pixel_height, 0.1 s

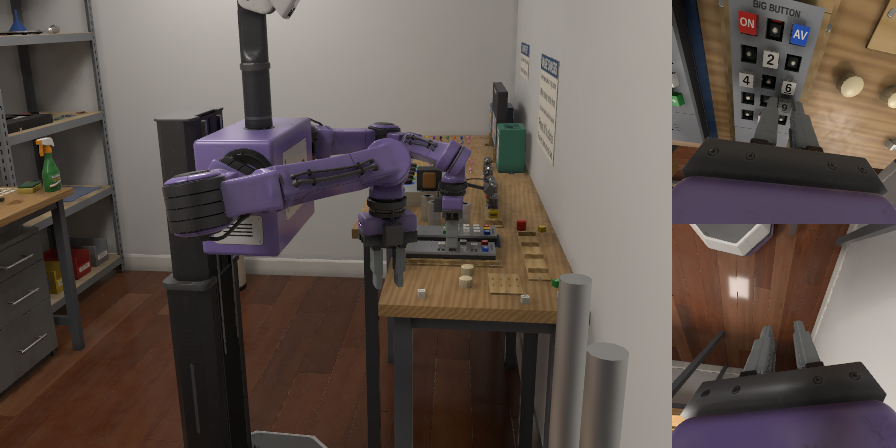R 79 447 1141, 0 100 0, 98 0 19, 28. L 272 536 1616, 0 100 0, -17 0 -98, 20. Base. Camera 589, -1 29 96, 100 3 0

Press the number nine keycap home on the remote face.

L451239055500500500510 B500500500
